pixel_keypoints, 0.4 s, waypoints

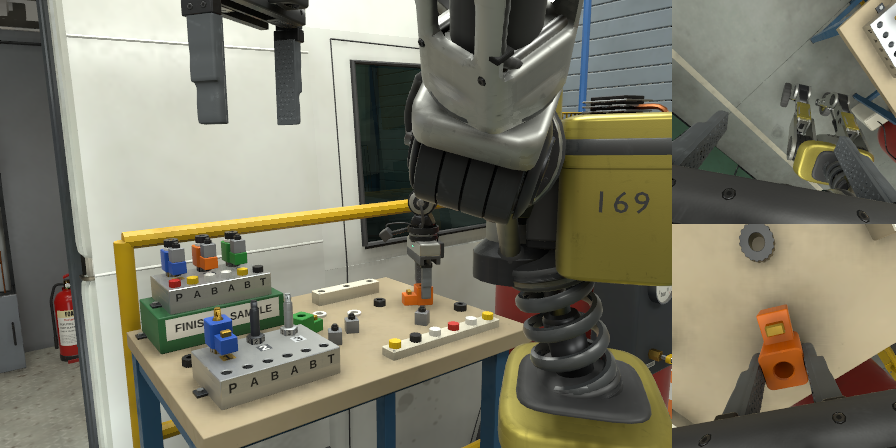R 201 153 1213, 3 99 17, -12 -16 98, 37. L -66 -94 432, 2 98 17, 37 -17 91, 110. Base. Camera 391, -2 -99 -17

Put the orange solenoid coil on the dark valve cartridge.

R584513497586592512584588482 L411117500
